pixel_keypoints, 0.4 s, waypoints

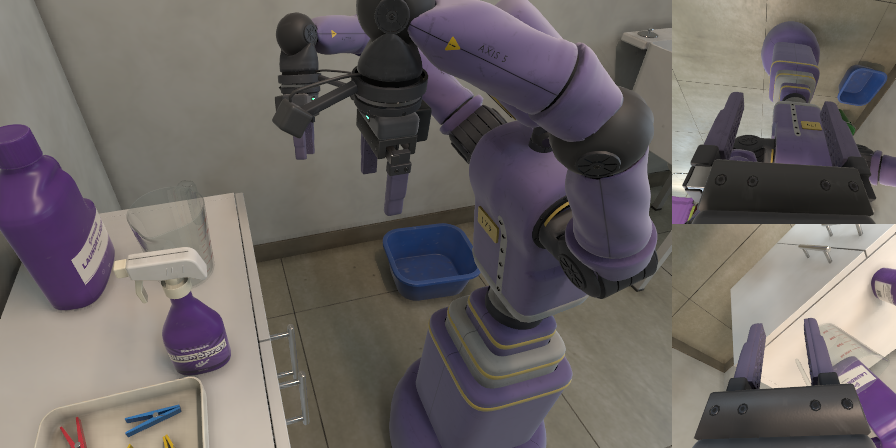R -52 -127 733, 5 93 36, -25 36 -90, 34. L 49 -46 472, 0 75 66, -27 -63 73, 68. Camera 1381, 0 -75 -66

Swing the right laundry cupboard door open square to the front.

R464347564476450520456453528 L552276499531405499558472499
